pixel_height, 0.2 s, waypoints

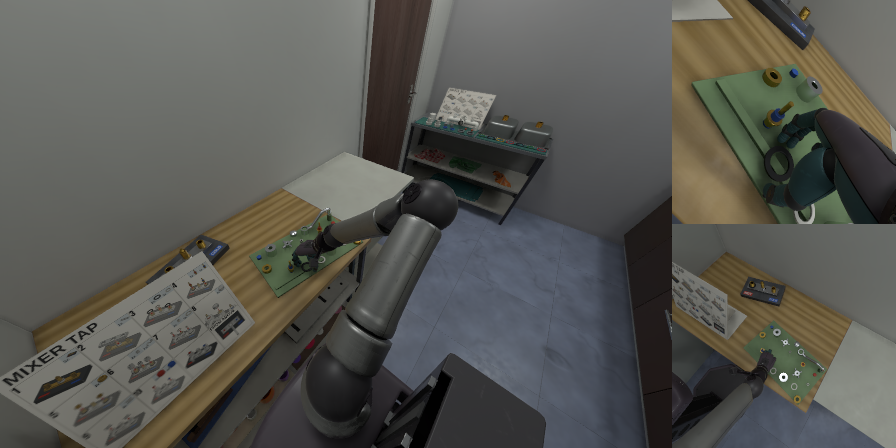R -114 731 543, -1 100 1, -91 -1 41, 55, tips 15 12 125, 24 81 125, 6 82 126, -10 41 66, -21 39 59. Base. Camera 756, 0 68 73, 100 0 0

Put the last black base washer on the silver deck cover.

R306265024500500500500t500500500i500500500m500500500r500500500l500500500 B500500500
